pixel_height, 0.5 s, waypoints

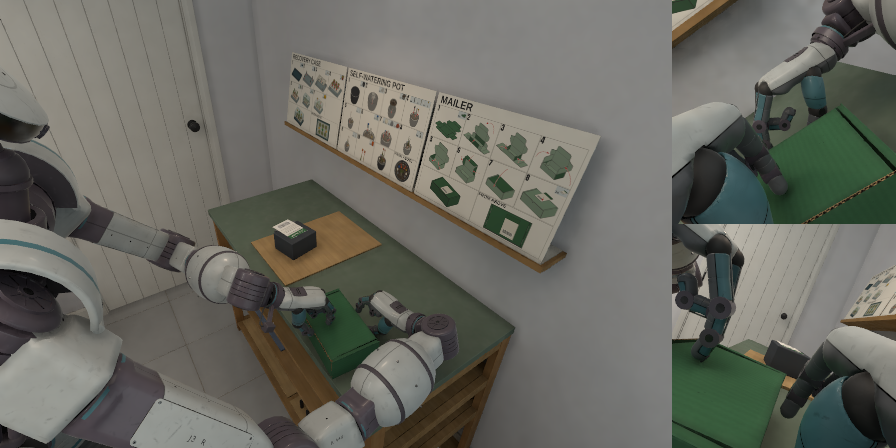R 77 820 749, -46 80 39, -40 -58 71, 24, tips 21 28 153, 22 89 155, 9 55 93. L -54 785 694, 20 97 11, -86 23 -46, 20, tips 22 -31 153, 22 -88 154, 9 -54 85. Base. Camera 866, 0 55 84, 100 1 0

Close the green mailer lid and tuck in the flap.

R364317046500500500499t500500499i500500500m500500499 L317326076500500501506t499505501i500498500m500500506 B500500500
